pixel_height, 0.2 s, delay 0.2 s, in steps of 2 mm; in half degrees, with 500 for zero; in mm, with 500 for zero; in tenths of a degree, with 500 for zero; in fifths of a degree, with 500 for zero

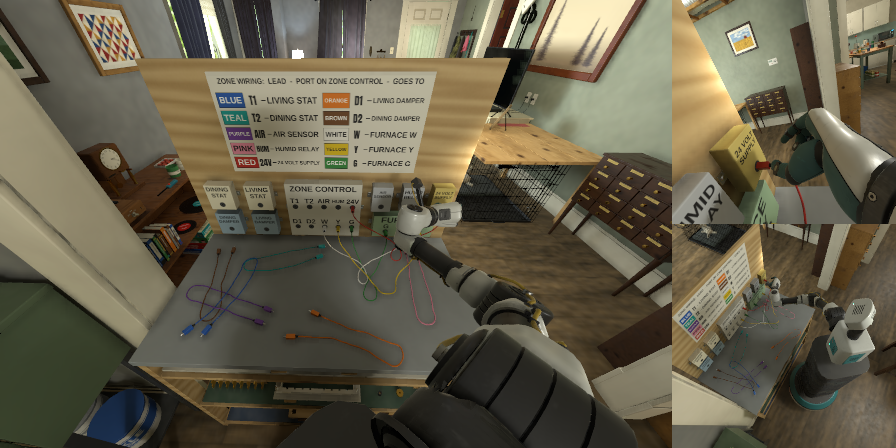R 380 458 647, 36 50 79, 93 -26 -26, 17, tips 14 25 124, 15 70 125, 6 43 74, -10 40 65, -22 40 59. Base. Head -38 39. Camera 1554, 0 63 77, 100 0 0

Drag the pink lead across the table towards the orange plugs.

R445207548500500500500t500500500i500499500m500500500r500500500l500500500 B500500498 E500500
